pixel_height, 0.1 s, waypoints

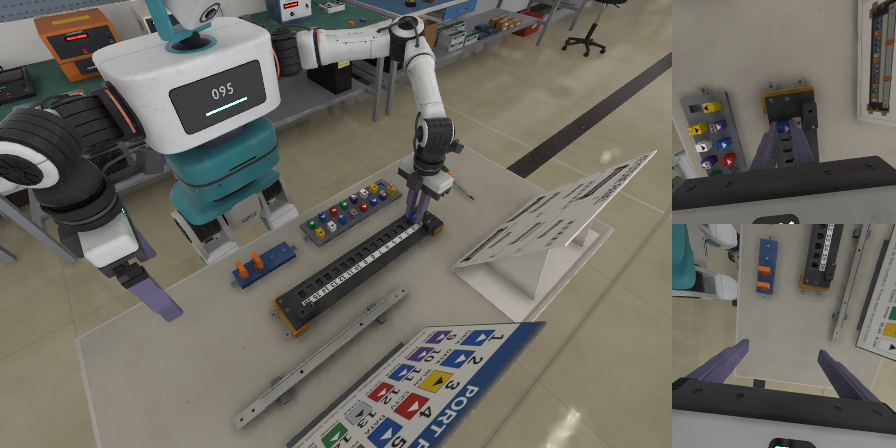R -298 432 248, 0 100 0, 61 0 -79, 128. L 208 622 559, 0 100 0, 61 -1 -79, 21. Base. Camera 679, -1 76 65, 100 1 0

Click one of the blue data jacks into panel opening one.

R158280248500499500500 L413214059500502501479 B500500500
